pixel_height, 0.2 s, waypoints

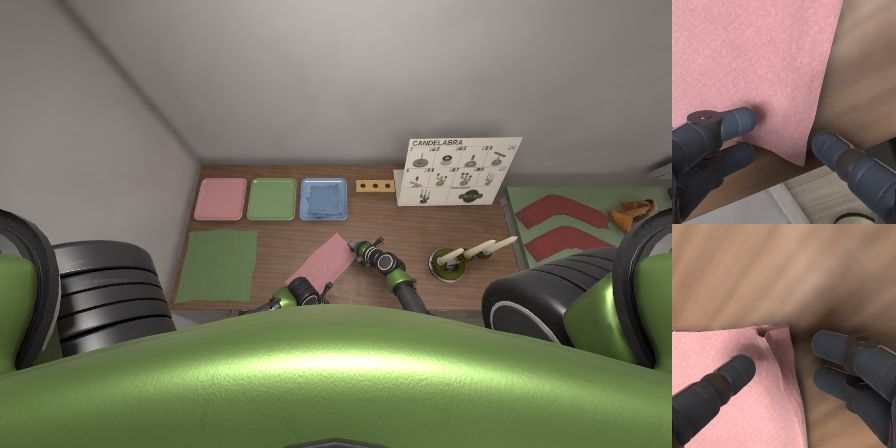R 86 969 244, -17 97 18, 69 24 -68, 33, tips 0 -26 145, 12 25 146, -12 25 146. L -87 969 70, -19 96 20, 74 27 -62, 33, tips 0 26 146, 12 -25 146, -12 -25 146. Base. Head 0 69. Camera 997, 0 93 36, 100 0 0

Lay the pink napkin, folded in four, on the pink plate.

R357254036500499500504t500498500i500502500m500502500 L313300038500500500506t500503500i500497500m500497500 B500500500 E498499
